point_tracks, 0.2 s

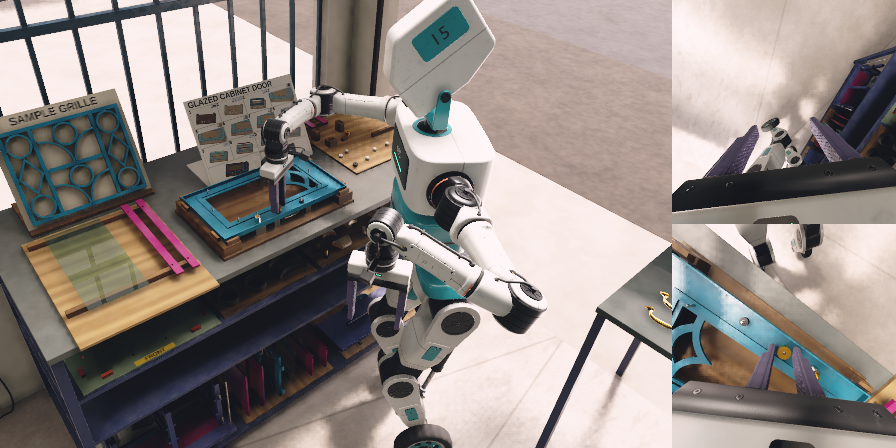R -177 -57 1762, -4 79 62, -38 56 -74, 32. L 86 209 1292, -4 79 61, -96 -19 18, 95. Base. Camera 1123, 4 -79 -61
0: (276.3, 171.5, 1.688)
1: (280.8, 200.0, 1.781)
2: (273.2, 209.1, 1.743)
10: (377.8, 277.2, 1.218)
11: (348.4, 310.7, 1.302)
12: (398.4, 322.1, 1.281)
base: (0.000, 0.000, 0.000)

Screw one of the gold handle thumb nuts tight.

0: (276.3, 171.5, 1.688)
1: (277.0, 200.7, 1.777)
2: (277.1, 208.2, 1.747)
